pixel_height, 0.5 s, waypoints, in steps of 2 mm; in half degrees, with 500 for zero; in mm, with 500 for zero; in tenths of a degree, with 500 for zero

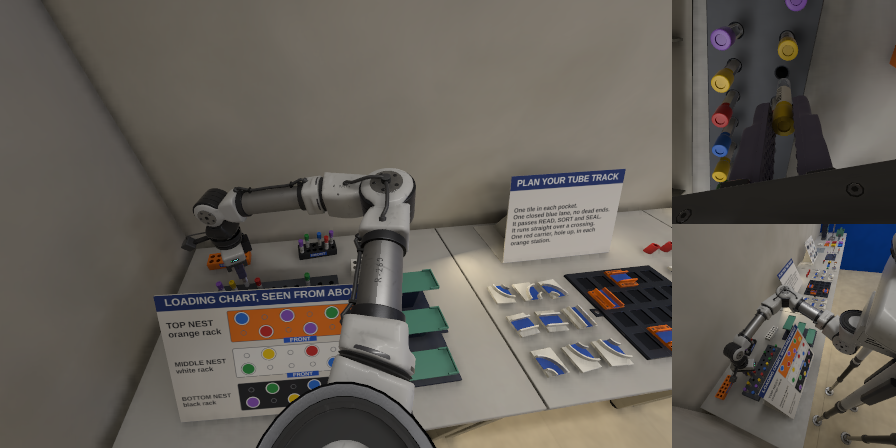R -264 536 395, -2 100 -1, -48 0 87, 15. Base. Camera 1465, 0 67 74, 100 0 0

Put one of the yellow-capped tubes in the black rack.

R263237487499514499496 B500500500
